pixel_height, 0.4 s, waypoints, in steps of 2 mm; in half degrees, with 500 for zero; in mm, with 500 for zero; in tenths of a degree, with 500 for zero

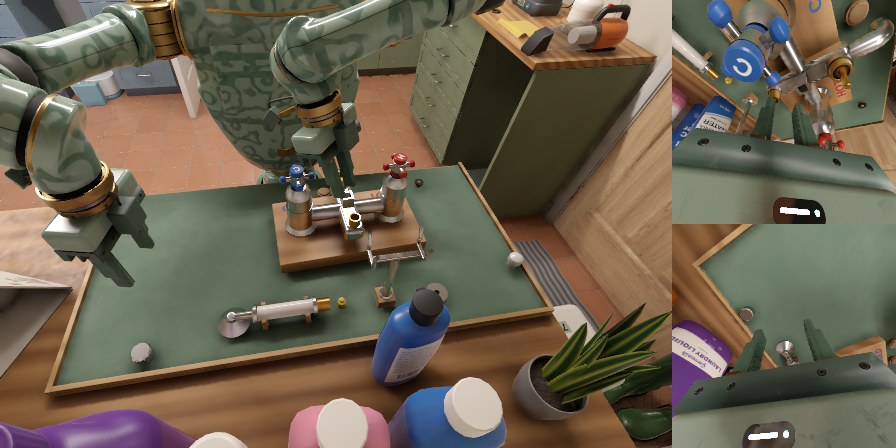R -271 402 270, 1 100 0, 7 0 100, 54. L 25 396 424, 29 94 -17, 53 -1 85, 25. Base. Camera 1440, 2 76 65, 100 -3 0

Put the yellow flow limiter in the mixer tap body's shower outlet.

R133258519500500500500 L344244507500446506500 B500500500
